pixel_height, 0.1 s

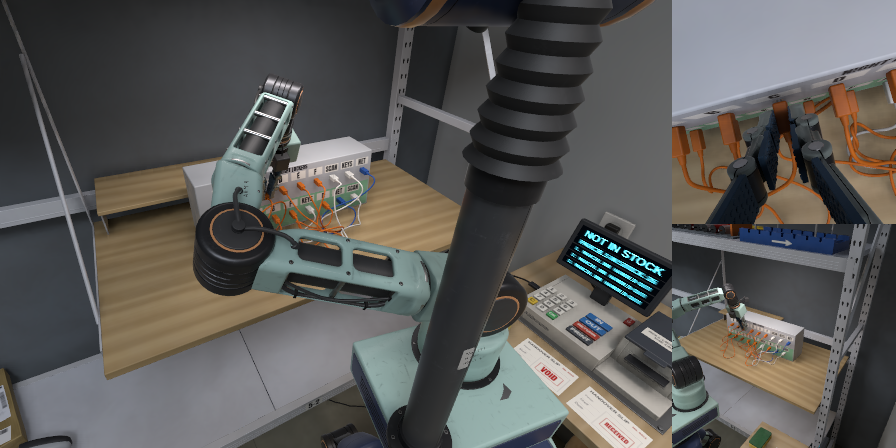R -155 440 793, -22 91 35, 85 1 52, 12. Camera 583, 2 56 83, 100 -4 0

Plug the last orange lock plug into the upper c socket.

R264189141501500501488
